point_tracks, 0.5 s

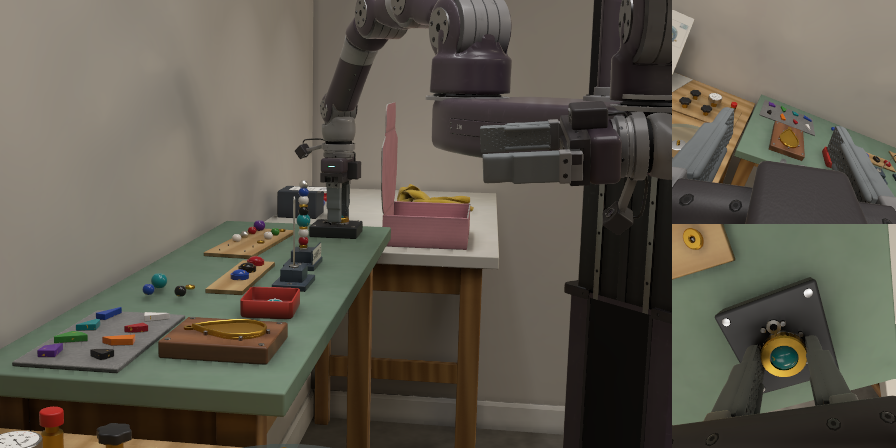R 5 -19 1946, 0 99 17, 32 -16 94, 42. L 164 -74 963, -99 4 14, 12 -36 92, 94. Base. Camera 1245, 1 -99 -17
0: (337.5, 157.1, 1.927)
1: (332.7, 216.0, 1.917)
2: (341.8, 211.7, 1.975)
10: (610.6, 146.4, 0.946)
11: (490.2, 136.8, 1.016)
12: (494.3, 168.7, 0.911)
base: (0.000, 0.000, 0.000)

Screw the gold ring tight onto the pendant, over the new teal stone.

0: (337.8, 157.1, 1.927)
1: (327.6, 214.9, 1.931)
2: (347.0, 212.7, 1.962)
10: (611.0, 146.5, 0.946)
11: (490.6, 136.7, 1.016)
12: (494.7, 168.7, 0.911)
